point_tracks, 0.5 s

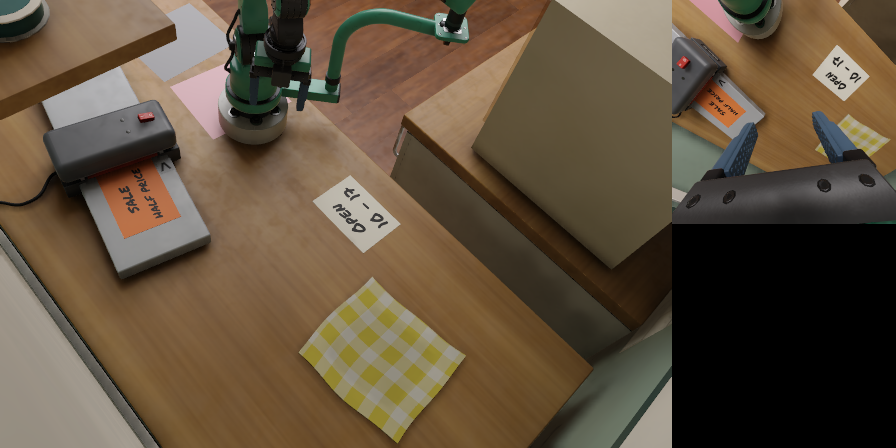R -89 -191 870, -18 51 84, 98 10 15, 60. Camera 947, 14 -51 -85
0: (284.8, 36.2, 0.769)
1: (250.1, 94.4, 0.864)
2: (302.5, 101.3, 0.876)

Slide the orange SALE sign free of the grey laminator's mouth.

0: (222.8, 66.5, 0.810)
1: (192.4, 119.3, 0.897)
2: (230.7, 124.5, 0.916)
